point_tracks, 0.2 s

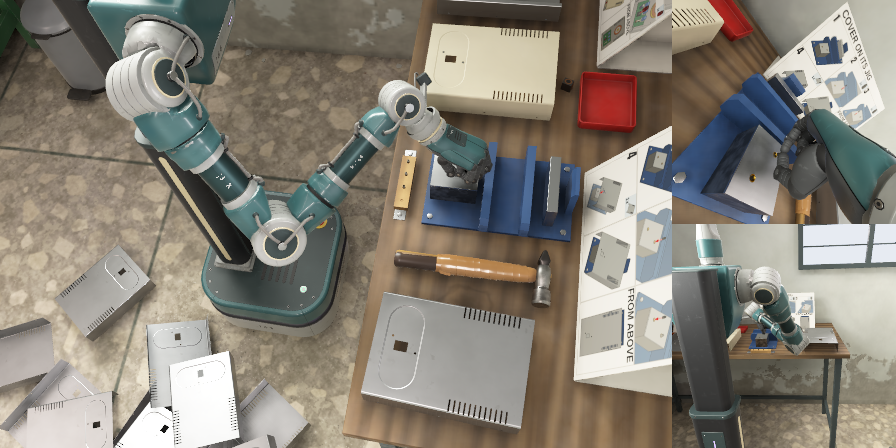R 253 -86 1318, 18 67 72, 95 7 -30, 0, tips 18 37 106, 19 52 108, 7 45 63, -10 43 56, -22 42 51. Base. Camera 1244, -12 -43 -89
0: (464.0, 130.6, 1.231)
1: (461.4, 178.1, 1.321)
2: (472.0, 178.7, 1.315)
3: (0.018, 0.037, 0.106)
4: (0.019, 0.052, 0.108)
5: (0.007, 0.045, 0.063)
6: (-0.010, 0.043, 0.056)
7: (-0.022, 0.042, 0.051)
base: (0.000, 0.000, 0.000)

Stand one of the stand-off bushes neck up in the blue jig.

0: (464.8, 131.8, 1.234)
1: (462.2, 179.2, 1.324)
2: (472.7, 179.7, 1.318)
3: (0.018, 0.043, 0.103)
4: (0.020, 0.046, 0.104)
7: (-0.022, 0.042, 0.052)
